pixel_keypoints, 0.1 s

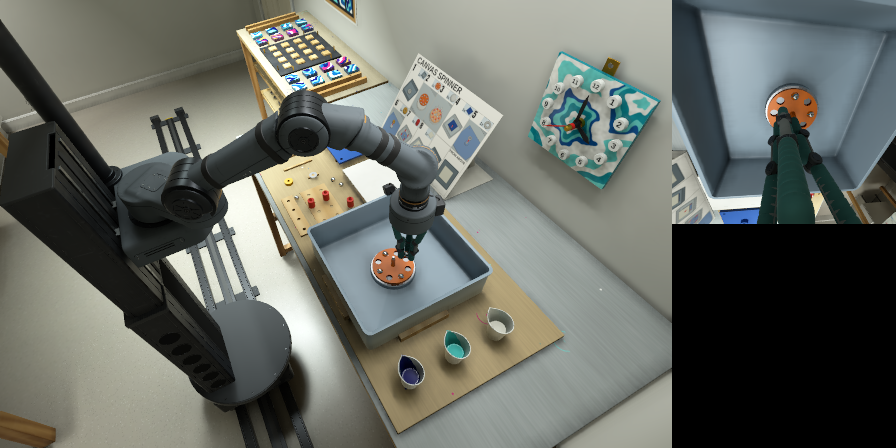R 181 73 966, 8 63 78, -30 76 -58, 15. Base. Camera 1737, -9 -63 -77

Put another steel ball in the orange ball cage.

R575510522572546517571558522
